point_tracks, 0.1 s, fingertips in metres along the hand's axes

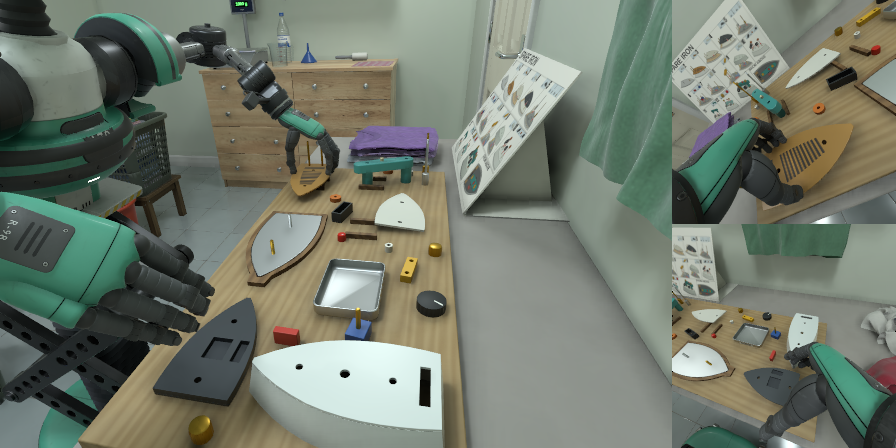R -180 52 361, 0 43 90, 97 23 -10, 96, tips 15 -12 123, 21 106 124, 4 106 125, -13 107 122, -28 104 102. L -58 -127 886, 6 88 47, -99 -3 16, 69, tips 15 -6 125, 21 -88 126, 4 -92 126, -12 -86 121, -27 -88 109. Base. Camera 364, -4 -88 -48
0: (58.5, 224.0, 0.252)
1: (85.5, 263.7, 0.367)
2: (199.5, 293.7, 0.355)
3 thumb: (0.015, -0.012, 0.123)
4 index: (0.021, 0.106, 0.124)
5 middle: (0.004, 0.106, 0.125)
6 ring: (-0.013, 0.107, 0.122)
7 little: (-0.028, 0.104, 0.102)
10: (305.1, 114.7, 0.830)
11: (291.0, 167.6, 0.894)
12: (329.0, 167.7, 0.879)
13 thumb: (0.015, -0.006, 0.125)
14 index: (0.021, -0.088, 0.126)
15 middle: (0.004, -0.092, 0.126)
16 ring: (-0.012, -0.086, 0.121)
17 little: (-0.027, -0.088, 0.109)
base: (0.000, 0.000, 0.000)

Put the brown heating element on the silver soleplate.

0: (58.1, 223.7, 0.252)
1: (85.2, 263.5, 0.367)
2: (199.2, 293.6, 0.355)
10: (305.4, 113.3, 0.828)
11: (294.4, 166.4, 0.891)
12: (326.1, 166.5, 0.879)
13 thumb: (0.016, -0.027, 0.124)
14 index: (0.020, -0.078, 0.126)
15 middle: (0.004, -0.086, 0.125)
17 little: (-0.028, -0.088, 0.109)
